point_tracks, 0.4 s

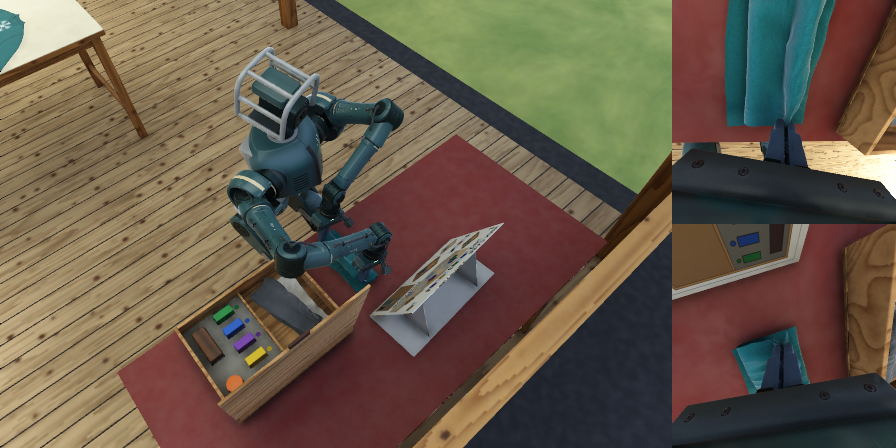R 90 178 1618, -20 70 68, -75 34 -57, 2. L -49 46 1716, -20 70 68, -74 34 -58, 2. Base. Camera 1485, -3 -57 -82
0: (370.9, 252.4, 1.536)
1: (364.1, 274.7, 1.624)
2: (359.4, 277.3, 1.611)
10: (327.7, 211.6, 1.635)
11: (318.8, 237.0, 1.710)
12: (323.6, 234.7, 1.723)
base: (0.000, 0.000, 0.000)

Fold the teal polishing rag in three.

0: (372.6, 252.6, 1.549)
1: (364.9, 275.4, 1.635)
2: (360.7, 277.7, 1.623)
10: (329.9, 212.1, 1.648)
11: (320.3, 237.6, 1.721)
12: (324.5, 235.7, 1.733)
